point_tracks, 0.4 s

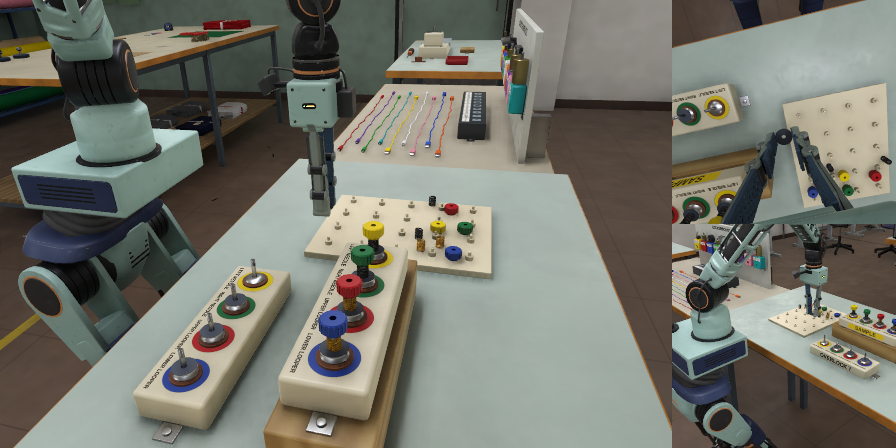R -18 -41 741, 4 89 46, 22 -46 86, 27. Base. Camera 1277, -3 -89 -46
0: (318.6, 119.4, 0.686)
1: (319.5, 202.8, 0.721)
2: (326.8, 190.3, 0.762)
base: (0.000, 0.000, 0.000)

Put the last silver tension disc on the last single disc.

0: (265.4, 133.8, 0.623)
1: (269.0, 224.0, 0.659)
2: (279.9, 210.4, 0.696)
